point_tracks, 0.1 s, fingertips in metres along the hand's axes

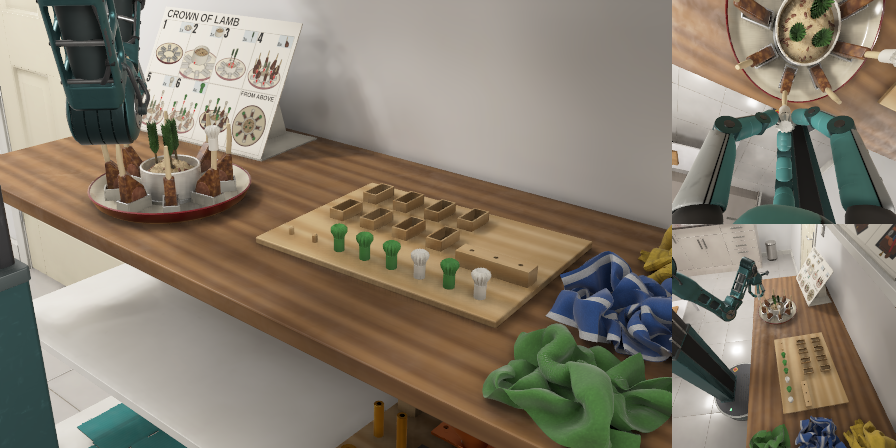R -375 -187 1353, 1 92 40, 70 28 -65, 20, tips 0 -17 152, 17 10 152, -16 9 152. Base. Camera 1415, -1 -92 -40
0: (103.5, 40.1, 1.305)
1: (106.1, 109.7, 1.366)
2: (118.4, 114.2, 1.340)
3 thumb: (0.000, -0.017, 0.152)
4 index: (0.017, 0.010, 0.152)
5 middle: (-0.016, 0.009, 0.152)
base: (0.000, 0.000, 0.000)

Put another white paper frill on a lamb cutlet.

0: (103.4, 42.9, 1.310)
1: (108.6, 113.4, 1.365)
2: (116.3, 116.0, 1.348)
3 thumb: (0.000, -0.009, 0.149)
4 index: (0.006, 0.004, 0.147)
5 middle: (-0.006, 0.004, 0.147)
